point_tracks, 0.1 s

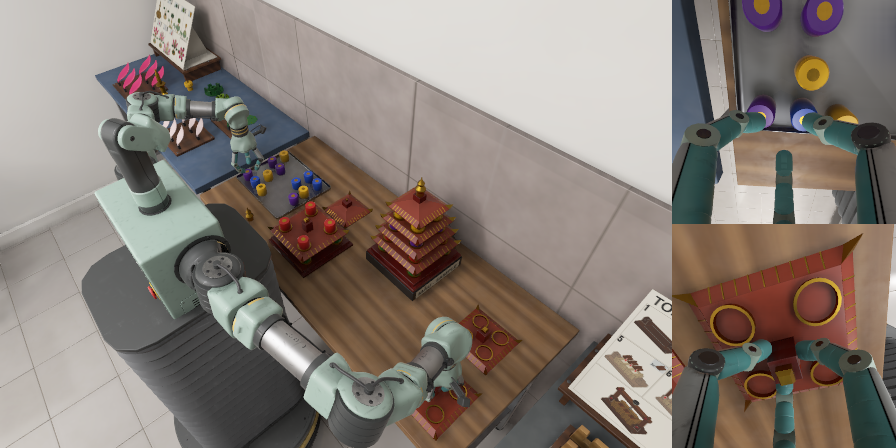R 245 400 1082, 5 68 73, -99 -4 11, 26, tips 0 -22 146, 17 10 146, -17 11 146. L -322 -216 1635, 6 68 73, 95 17 -24, 41, tips 0 29 146, 25 -14 146, -25 -14 146. Base. Camera 1118, -6 -68 -73
0: (440.3, 363.7, 0.994)
1: (443.9, 386.1, 1.080)
2: (425.0, 384.5, 1.085)
3: (0.000, -0.022, 0.146)
4: (0.017, 0.010, 0.146)
5: (-0.017, 0.011, 0.146)
10: (241.4, 138.5, 1.547)
11: (255.9, 166.1, 1.628)
12: (241.0, 163.7, 1.642)
13: (0.000, 0.029, 0.146)
14: (0.025, -0.014, 0.146)
15: (-0.025, -0.014, 0.146)
base: (0.000, 0.000, 0.000)

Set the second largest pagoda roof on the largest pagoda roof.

0: (440.4, 363.6, 0.994)
1: (440.8, 385.8, 1.080)
2: (428.1, 384.7, 1.084)
3: (0.000, -0.012, 0.142)
4: (0.008, 0.004, 0.141)
5: (-0.007, 0.002, 0.140)
10: (237.4, 138.4, 1.571)
11: (251.9, 165.5, 1.652)
12: (237.3, 163.1, 1.667)
15: (-0.024, -0.014, 0.146)
